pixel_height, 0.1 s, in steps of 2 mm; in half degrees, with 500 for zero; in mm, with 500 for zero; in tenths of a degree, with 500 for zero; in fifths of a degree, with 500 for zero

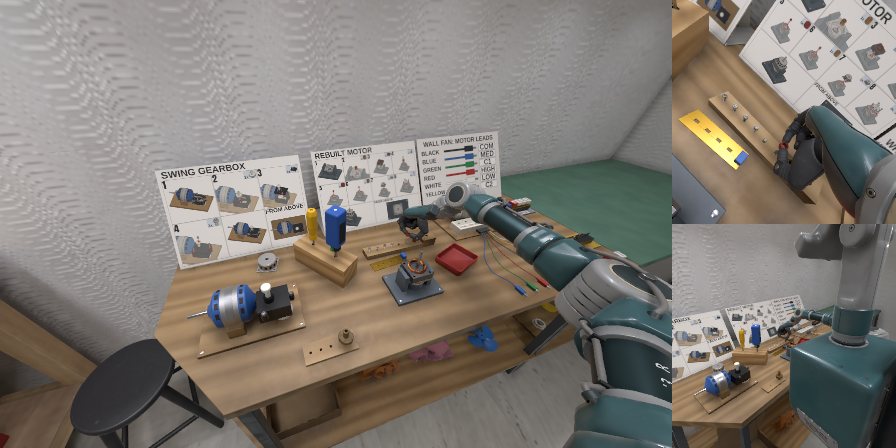R 238 473 576, -11 99 -3, -58 -4 82, 2, tips 18 34 106, 18 58 108, 6 44 66, -10 41 59, -22 40 54. Base. Head -9 36. Camera 1363, 0 59 81, 100 0 0

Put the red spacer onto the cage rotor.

R410232461500513500498t500501499i500497499m500500500r500500500l500500500 B500500500
